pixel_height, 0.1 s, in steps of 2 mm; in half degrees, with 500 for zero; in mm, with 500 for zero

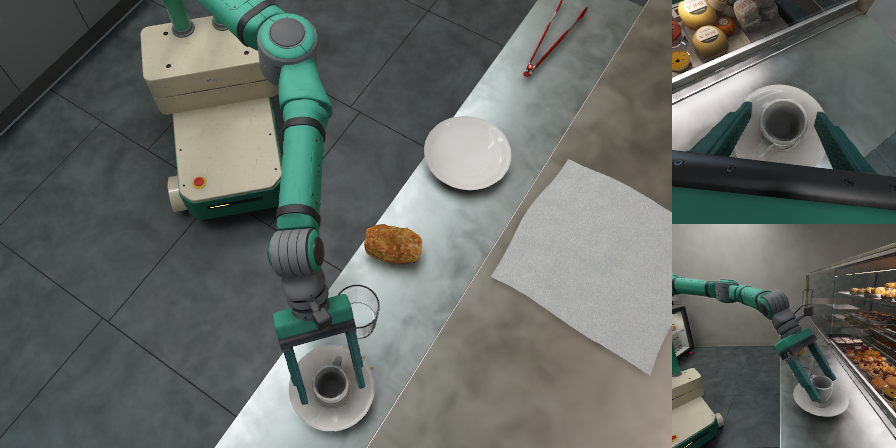R -53 1143 231, 17 77 -62, -97 1 -26, 92. Camera 2099, -4 90 43, 100 4 0

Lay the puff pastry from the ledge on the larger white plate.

R331385480
